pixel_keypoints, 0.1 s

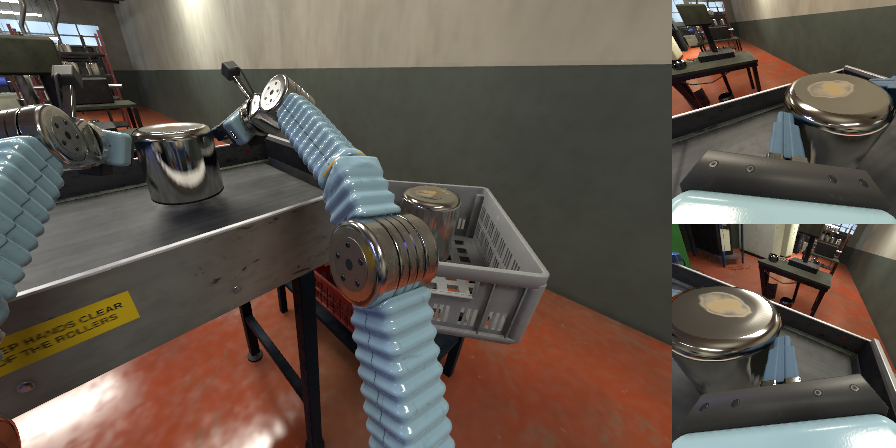R -258 -202 617, -79 2 62, 41 -74 54, 0. L -394 -145 520, -24 -24 94, 95 12 28, 0. Head -40 29. Camera 1173, 0 -88 -48

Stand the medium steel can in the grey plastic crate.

R417341488381365487387357488 L253376488298382492285378492
